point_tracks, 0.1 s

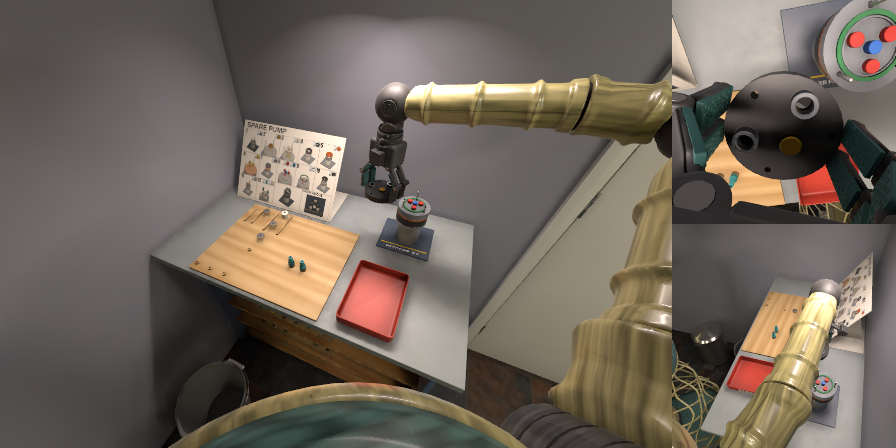R 131 -101 735, -1 74 67, 65 51 -56, 95. Base. Head -13 43. Camera 1521, 0 -73 -68
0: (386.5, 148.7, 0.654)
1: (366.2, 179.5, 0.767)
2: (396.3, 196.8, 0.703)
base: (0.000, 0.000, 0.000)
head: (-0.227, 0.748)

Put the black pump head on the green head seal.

0: (402.5, 149.1, 0.657)
1: (383.9, 179.3, 0.772)
2: (407.4, 197.5, 0.704)
